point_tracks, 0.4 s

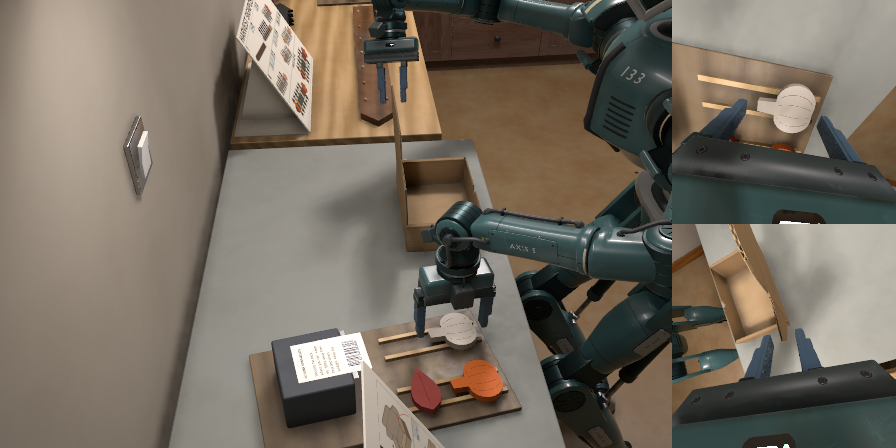R 122 -269 1505, 5 99 15, -98 2 19, 32. L 195 168 1191, 4 79 61, 98 -14 12, 99. Base. Camera 927, -5 -78 -62
0: (390.1, 38.3, 1.487)
1: (404.4, 95.7, 1.500)
2: (380.1, 97.0, 1.510)
10: (455.7, 269.3, 1.117)
11: (484.6, 317.3, 1.198)
12: (416.5, 328.3, 1.184)
base: (0.000, 0.000, 0.000)

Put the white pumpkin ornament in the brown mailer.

0: (391.3, 52.0, 1.491)
1: (397.3, 109.5, 1.508)
2: (388.0, 109.9, 1.512)
10: (455.3, 276.7, 1.127)
11: (475.0, 325.3, 1.206)
12: (425.5, 333.3, 1.195)
